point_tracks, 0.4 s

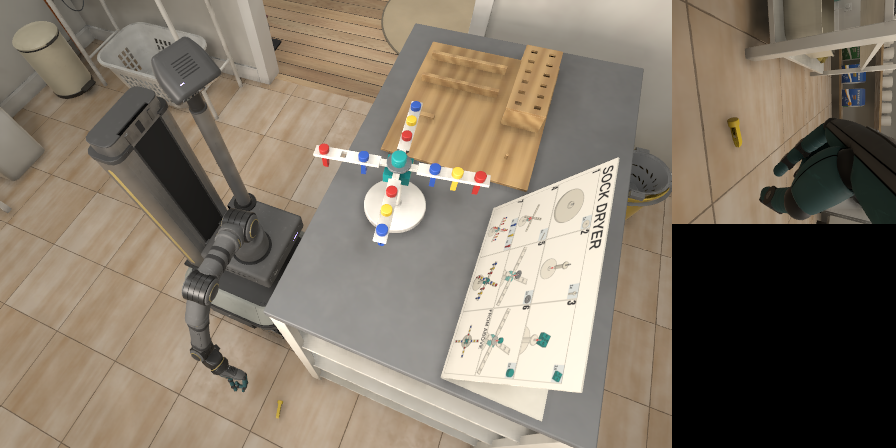R -348 595 1480, 1 90 43, 99 4 -11, 6, tips 13 26 104, 13 53 106, 6 36 62. Base. Camera 1717, -7 -49 -87
0: (234.7, 362.9, 1.428)
1: (234.9, 387.7, 1.482)
2: (242.0, 388.3, 1.479)
3: (0.013, 0.026, 0.104)
4: (0.013, 0.053, 0.106)
5: (0.006, 0.036, 0.062)
base: (0.000, 0.000, 0.000)

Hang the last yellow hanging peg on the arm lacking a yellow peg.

0: (253.8, 366.0, 1.461)
1: (250.9, 389.7, 1.516)
2: (261.8, 391.0, 1.511)
3: (0.013, 0.015, 0.104)
4: (0.013, 0.063, 0.106)
